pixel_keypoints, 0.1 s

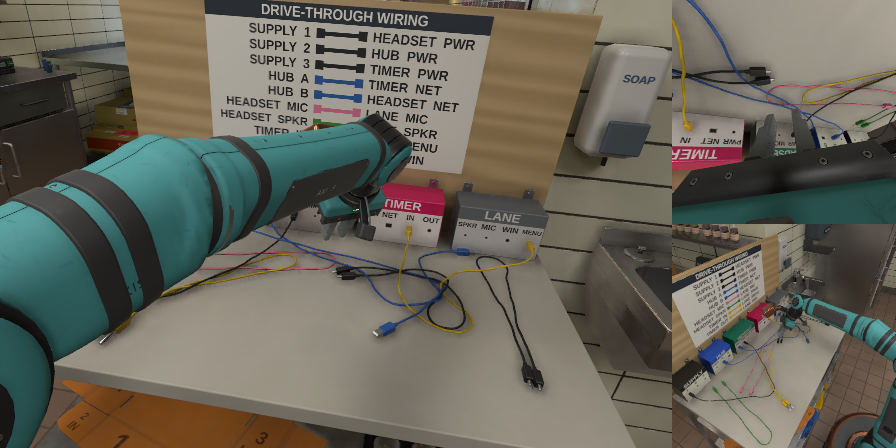R -3 14 806, -27 54 79, -90 16 -42, 23. Base. Camera 490, 6 -89 -46

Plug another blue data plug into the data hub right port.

R555471465535527465518533463 B500500500
